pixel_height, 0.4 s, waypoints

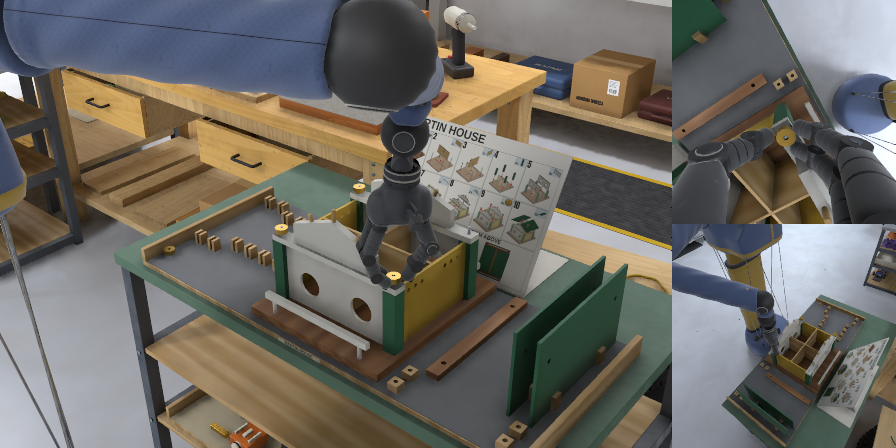R 79 772 1212, -5 100 3, -97 -5 -22, 21, tips 0 -24 176, 15 20 177, -15 19 178. Base. Camera 968, -1 49 87, 100 3 0

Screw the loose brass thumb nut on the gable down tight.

R395271196499468496499t500500500i500501500m500501500 B500500500
